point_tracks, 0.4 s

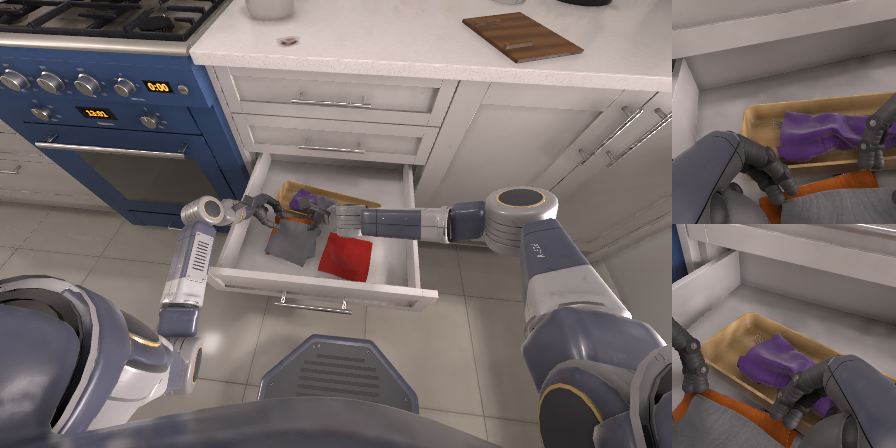R -75 -8 772, -50 47 73, 6 -82 57, 26, tips 15 26 124, 24 67 125, 7 67 125, -10 40 66, -22 39 60. L -177 -13 774, 50 52 69, -6 82 -57, 26, tips 15 -26 124, 24 -67 125, 6 -68 125, -10 -40 66, -22 -40 59. Base. Head 6 57. Camera 703, 0 -54 -84
0: (329.4, 199.1, 0.685)
1: (309.5, 226.8, 0.759)
2: (311.3, 214.5, 0.785)
3: (0.015, 0.026, 0.124)
4: (0.024, 0.067, 0.125)
5: (0.007, 0.067, 0.125)
6: (-0.010, 0.040, 0.066)
7: (-0.022, 0.039, 0.060)
10: (248.0, 195.4, 0.691)
11: (275.5, 225.1, 0.761)
12: (278.4, 212.8, 0.788)
13: (0.015, -0.026, 0.124)
14: (0.024, -0.067, 0.125)
15: (0.006, -0.068, 0.125)
16: (-0.010, -0.040, 0.066)
17: (-0.022, -0.040, 0.059)
base: (0.000, 0.000, 0.000)
head: (0.098, 0.999)

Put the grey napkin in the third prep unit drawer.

0: (330.9, 193.0, 0.673)
1: (310.5, 221.7, 0.747)
2: (312.4, 208.4, 0.775)
4: (0.024, 0.069, 0.125)
5: (0.007, 0.068, 0.125)
6: (-0.010, 0.040, 0.065)
10: (245.5, 189.0, 0.680)
11: (273.7, 219.9, 0.750)
12: (276.9, 206.7, 0.777)
13: (0.014, -0.024, 0.124)
14: (0.024, -0.069, 0.125)
15: (0.006, -0.069, 0.125)
16: (-0.010, -0.041, 0.066)
17: (-0.021, -0.040, 0.059)
